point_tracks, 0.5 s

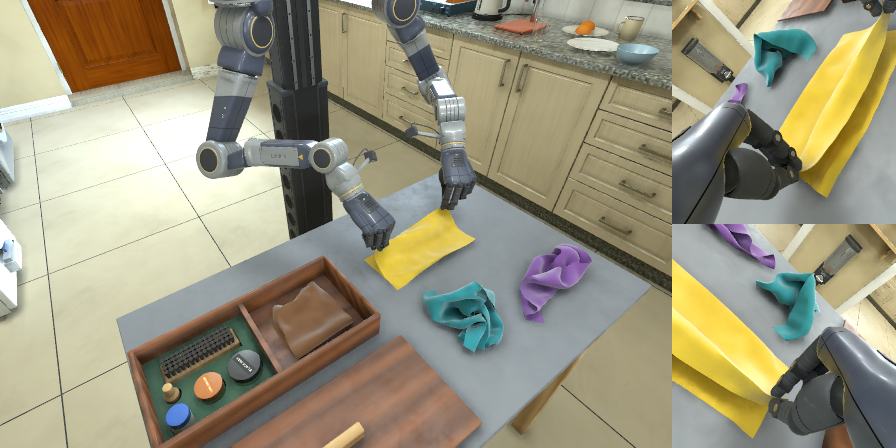R 99 52 856, 11 80 59, 71 35 -61, 0, tips 13 34 124, 17 47 124, 7 45 62, -10 43 56, -22 42 51. L 286 -48 967, 3 83 56, -7 -56 83, 0, tips 16 -41 125, 24 -47 124, 8 -47 125, -10 -43 56, -22 -42 51. Base. Camera 654, -3 -76 -65
0: (376.1, 202.1, 0.785)
1: (374.9, 244.3, 0.862)
2: (381.8, 247.7, 0.849)
3: (0.013, 0.034, 0.124)
4: (0.017, 0.047, 0.124)
5: (0.007, 0.045, 0.062)
6: (-0.010, 0.043, 0.056)
7: (-0.022, 0.042, 0.051)
10: (452.7, 161.5, 0.899)
11: (444.7, 202.3, 0.975)
12: (447.1, 206.4, 0.958)
13: (0.016, -0.041, 0.125)
14: (0.024, -0.047, 0.124)
15: (0.008, -0.047, 0.125)
16: (-0.010, -0.043, 0.056)
17: (-0.022, -0.042, 0.051)
base: (0.000, 0.000, 0.000)

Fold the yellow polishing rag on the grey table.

0: (373.4, 204.2, 0.797)
1: (372.4, 245.7, 0.873)
2: (379.1, 249.1, 0.861)
3: (0.017, 0.052, 0.118)
4: (0.020, 0.030, 0.116)
5: (0.007, 0.045, 0.063)
7: (-0.021, 0.041, 0.051)
10: (449.3, 163.9, 0.911)
11: (441.5, 204.0, 0.987)
12: (443.9, 208.1, 0.970)
13: (0.017, -0.061, 0.117)
14: (0.021, -0.039, 0.121)
15: (0.006, -0.039, 0.121)
16: (-0.010, -0.042, 0.056)
17: (-0.021, -0.041, 0.051)
